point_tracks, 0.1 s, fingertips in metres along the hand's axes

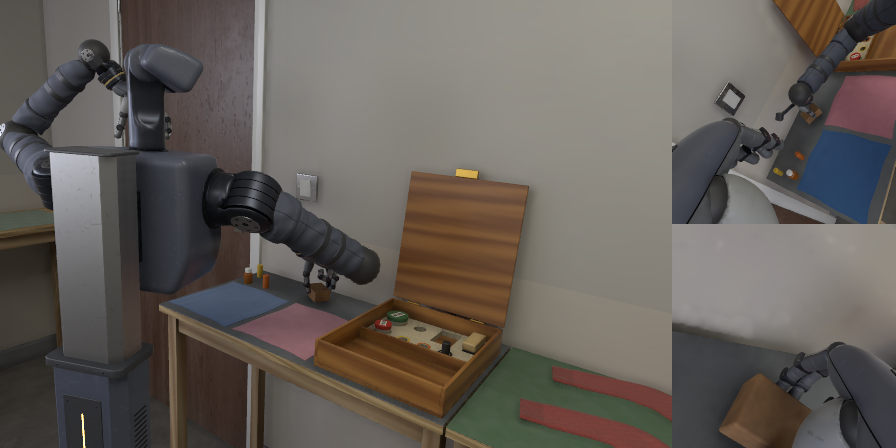R -53 198 1512, -5 98 19, 91 -4 41, 47, tips 15 15 124, 24 77 125, 7 77 126, -10 41 57, -21 40 52. L -506 -235 1286, -2 98 20, -97 3 -26, 96, tips 15 12 123, 21 -106 124, 4 -106 125, -13 -107 122, -28 -104 102. Base. Camera 564, 6 -97 -22
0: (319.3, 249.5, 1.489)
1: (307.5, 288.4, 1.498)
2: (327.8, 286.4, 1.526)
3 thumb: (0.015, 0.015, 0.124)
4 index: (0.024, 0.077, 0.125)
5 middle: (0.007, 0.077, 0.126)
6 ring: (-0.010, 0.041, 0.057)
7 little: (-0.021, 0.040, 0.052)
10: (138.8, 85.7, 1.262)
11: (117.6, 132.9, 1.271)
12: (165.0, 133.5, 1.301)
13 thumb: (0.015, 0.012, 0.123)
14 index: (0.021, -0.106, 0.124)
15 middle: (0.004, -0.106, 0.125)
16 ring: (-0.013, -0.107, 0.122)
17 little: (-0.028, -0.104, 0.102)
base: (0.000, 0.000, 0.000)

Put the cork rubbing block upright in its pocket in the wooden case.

0: (319.3, 247.5, 1.488)
1: (309.8, 286.2, 1.500)
2: (325.8, 284.7, 1.521)
3 thumb: (0.015, 0.027, 0.123)
4 index: (0.023, 0.071, 0.125)
5 middle: (0.006, 0.071, 0.124)
6 ring: (-0.011, 0.042, 0.056)
7 little: (-0.021, 0.041, 0.051)
10: (138.8, 85.7, 1.262)
11: (117.7, 132.9, 1.271)
12: (165.0, 133.5, 1.300)
